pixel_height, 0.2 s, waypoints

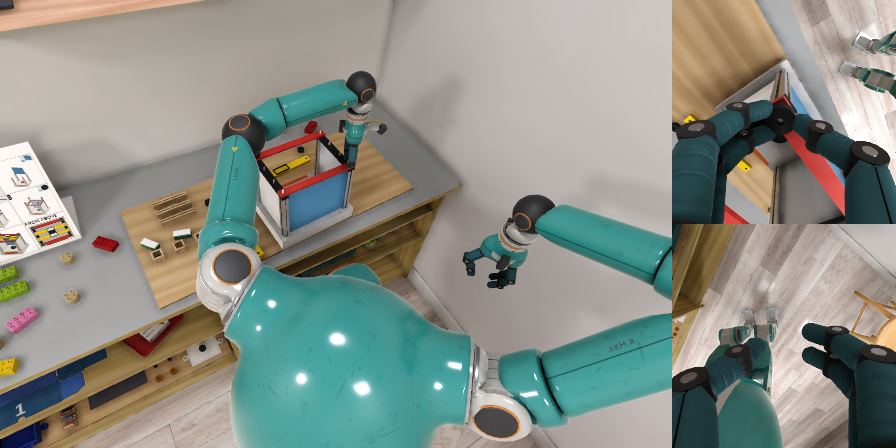R 399 736 433, 0 100 3, 93 1 -38, 31, tips 0 -25 145, 12 23 147, -12 23 147. L 100 740 796, 0 100 1, -3 1 -100, 14, tips 0 15 144, 12 -17 146, -12 -14 145. Base. Camera 1001, 6 79 61, 100 -8 0

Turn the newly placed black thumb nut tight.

R482274265500500500499t500501500i500499500m500499499 L350159264500501500486t500497499i500503499m500502499 B500500500
